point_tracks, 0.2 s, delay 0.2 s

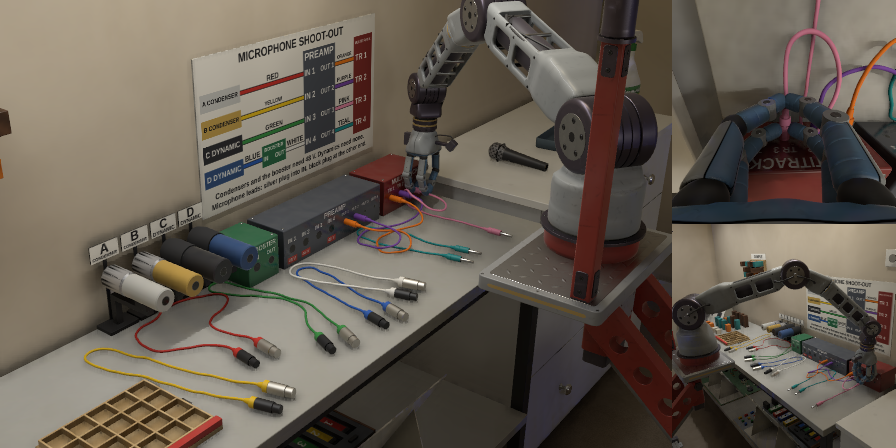R 212 -91 2191, -2 94 35, -57 28 -77, 0, tips 19 -4 147, 18 7 147, -18 11 145, -18 -10 145. Base. Camera 866, 0 -91 -41
0: (422.8, 139.9, 2.149)
1: (422.1, 185.5, 2.199)
2: (418.1, 187.5, 2.183)
3: (0.019, -0.004, 0.147)
4: (0.018, 0.007, 0.147)
5: (-0.018, 0.011, 0.145)
6: (-0.018, -0.010, 0.145)
base: (0.000, 0.000, 0.000)

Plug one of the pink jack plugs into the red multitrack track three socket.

0: (423.7, 140.4, 2.147)
1: (422.8, 186.0, 2.198)
2: (418.9, 188.0, 2.182)
3: (0.019, 0.006, 0.142)
4: (0.018, -0.008, 0.140)
5: (-0.018, 0.003, 0.142)
6: (-0.018, -0.003, 0.142)
